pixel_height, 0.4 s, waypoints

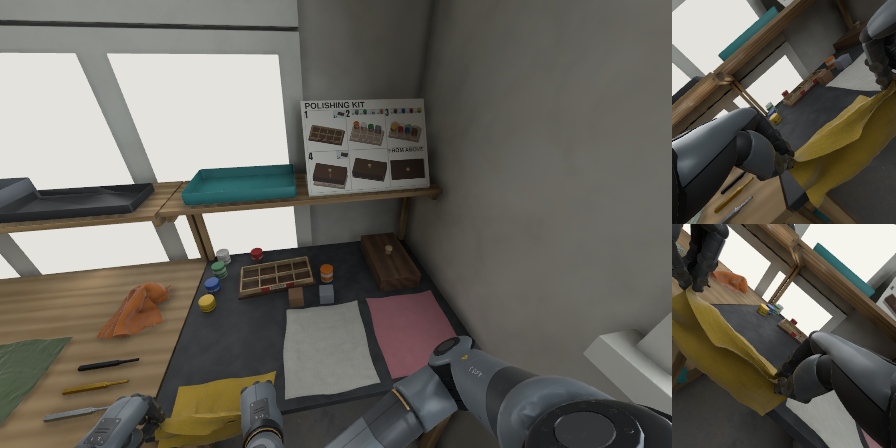R -173 644 255, -12 95 30, -32 -32 89, 0, tips 16 39 124, 24 52 125, 6 53 126, -13 47 121. L -373 621 226, 0 94 33, 0 33 -94, 0, tips 17 -40 123, 24 -51 125, 6 -49 126, -13 -47 121. Base. Head -25 32. Camera 720, 0 53 85, 100 0 0

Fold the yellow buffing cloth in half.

R258402068492500497500t504530486i498480491m500489495r500500500 L161410086491500500500t504474488i498518492m500509495r500499500
